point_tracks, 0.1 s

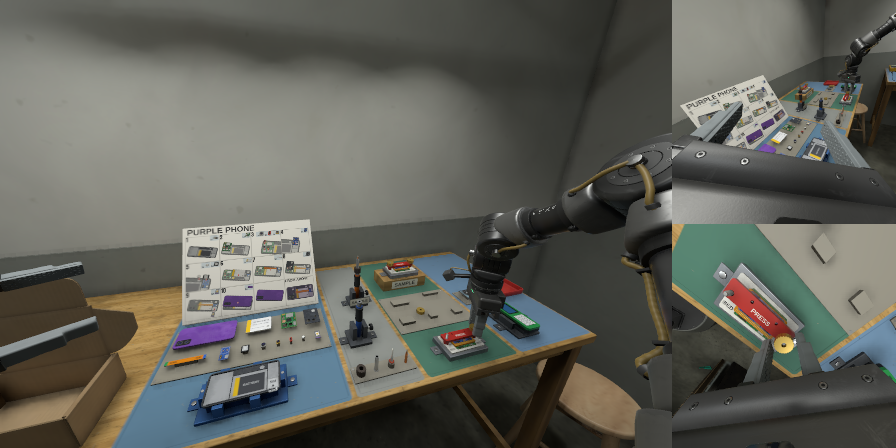R 379 278 609, 0 95 31, 30 -29 91, 32. L -373 104 324, 64 -17 75, 70 53 -48, 110. Base. Camera 509, 0 -95 -31
0: (483.4, 286.9, 0.573)
1: (477.1, 332.1, 0.586)
2: (472.1, 318.6, 0.633)
10: (-96.0, 342.5, 0.234)
11: (84.3, 329.1, 0.293)
12: (70.6, 267.1, 0.355)
base: (0.000, 0.000, 0.000)

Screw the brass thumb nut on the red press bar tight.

0: (482.9, 287.0, 0.573)
1: (482.2, 332.2, 0.586)
2: (466.6, 318.5, 0.634)
10: (-96.0, 342.3, 0.234)
11: (84.3, 328.9, 0.293)
12: (70.6, 266.9, 0.355)
